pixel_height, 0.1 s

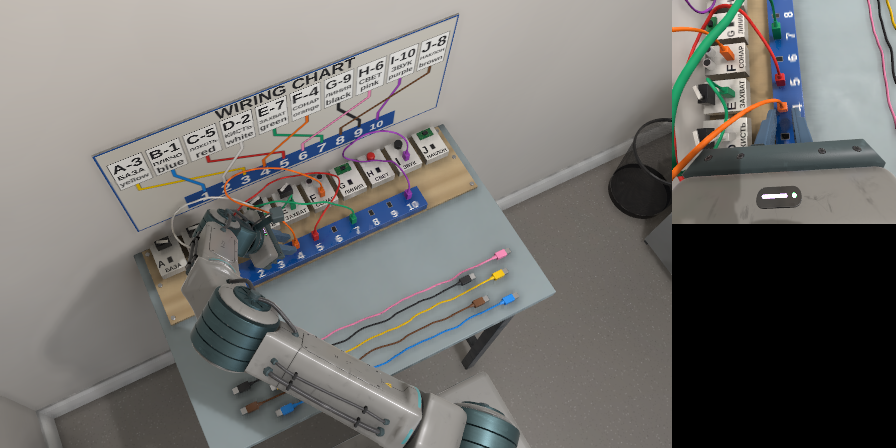R -92 1292 572, 52 81 26, 44 0 -90, 22. Base. Camera 1358, 1 90 43, 100 -1 0

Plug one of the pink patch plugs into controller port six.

R280246091 B500500500
